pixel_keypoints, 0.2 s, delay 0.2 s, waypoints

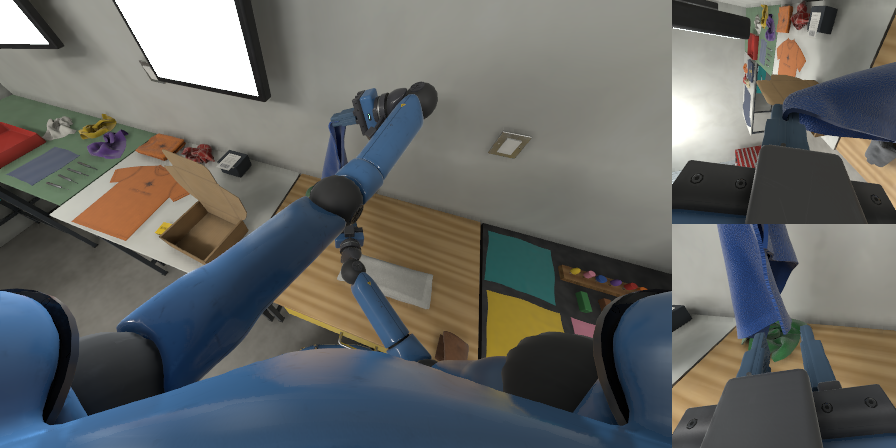R 36 -28 816, -7 -77 64, 100 -6 3, 35. L 3 -293 629, -84 -7 53, 37 65 67, 3. Base. Head 0 56. Camera 1662, 0 -56 -83

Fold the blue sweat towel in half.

R512516526503478525514477524 L540330500500347495500339504 B500500500
